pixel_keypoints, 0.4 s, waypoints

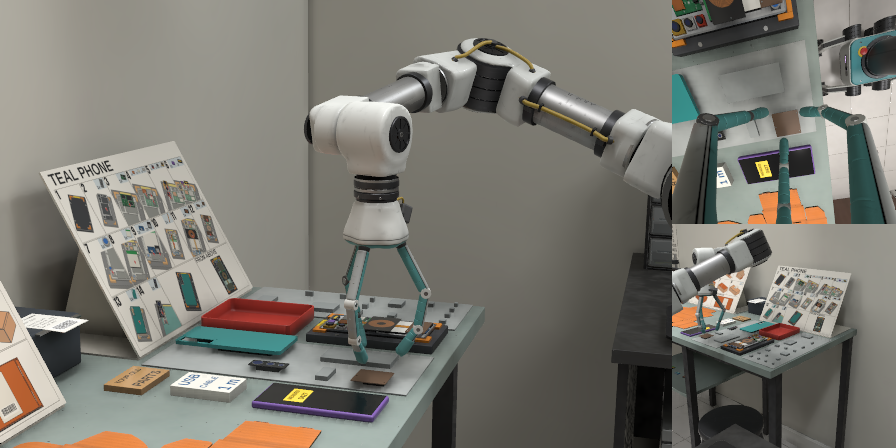R 53 166 1403, 0 98 20, 50 17 -85, 55, tips 0 -34 200, 30 17 200, -30 17 200. Base. Camera 476, 0 -98 -19

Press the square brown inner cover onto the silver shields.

R534561492519679494548703489t500500500i501501500m500500500 B500500500
